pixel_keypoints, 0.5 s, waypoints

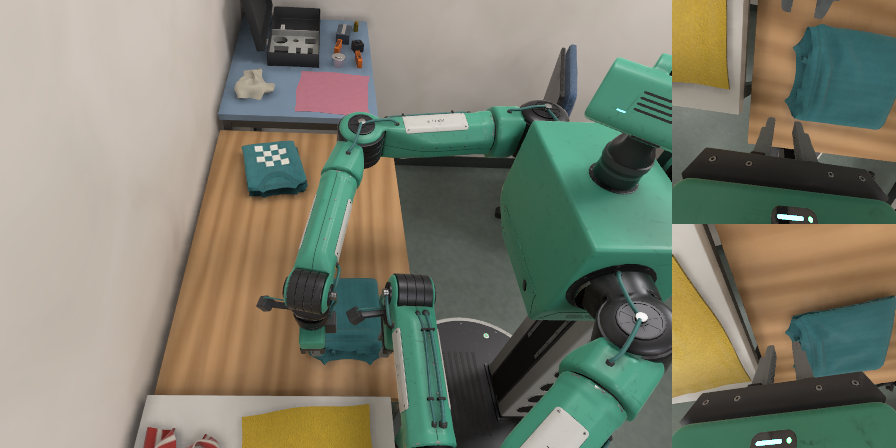R -41 254 949, 3 65 76, 0 -76 65, 24. L 103 258 958, -14 64 76, 1 -76 65, 27. Base. Camera 999, 5 -65 -76

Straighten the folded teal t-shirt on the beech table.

R472607531475668525480637529 L554640498544662501541696497 B500500500
